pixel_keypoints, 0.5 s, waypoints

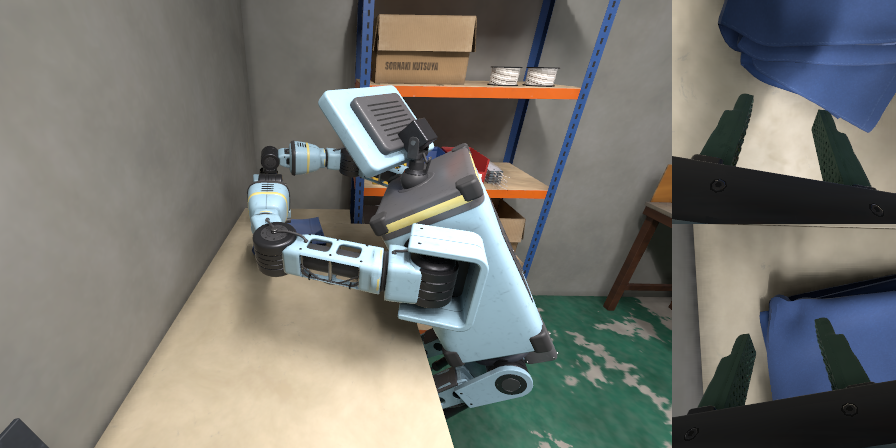R -289 -88 1343, -21 76 61, 95 1 32, 50. L -211 47 1109, -7 78 62, 96 -12 27, 50. Base. Camera 676, 1 -89 -45

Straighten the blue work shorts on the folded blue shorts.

R430436503419471506436471505 L436476500447517499429521501 B500500500
